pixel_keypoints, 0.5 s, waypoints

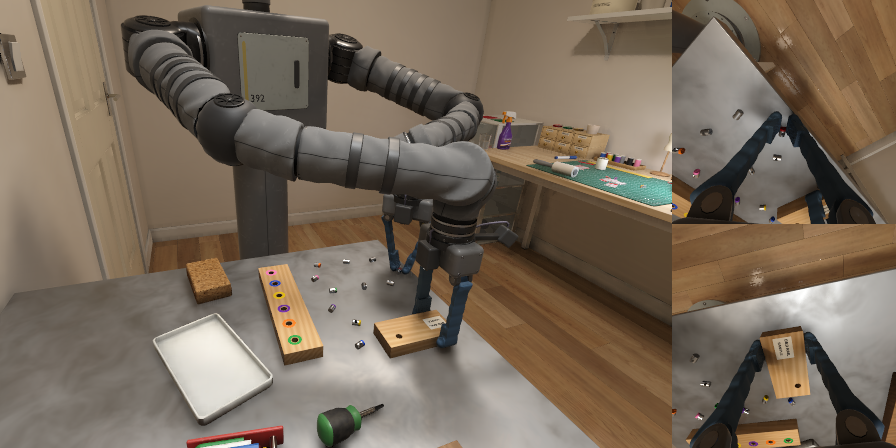R 163 163 606, -4 91 41, 34 40 -85, 59. L 142 89 793, -4 91 41, 89 21 -40, 8. Camera 413, 4 -91 -41

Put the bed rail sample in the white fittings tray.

R605476415582562430592601435 L539394424550486394543485403
